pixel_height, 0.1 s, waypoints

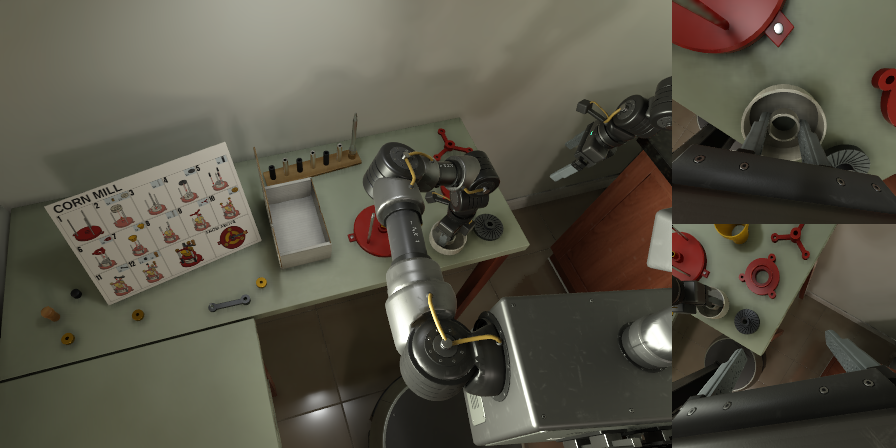R 595 895 707, -29 94 18, 53 0 85, 110. L 340 1110 601, 0 100 0, 70 0 71, 39. Base. Camera 1128, 2 87 50, 100 -2 0

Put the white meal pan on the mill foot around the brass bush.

R563159233500500500500 L448234027501501501488 B501500500
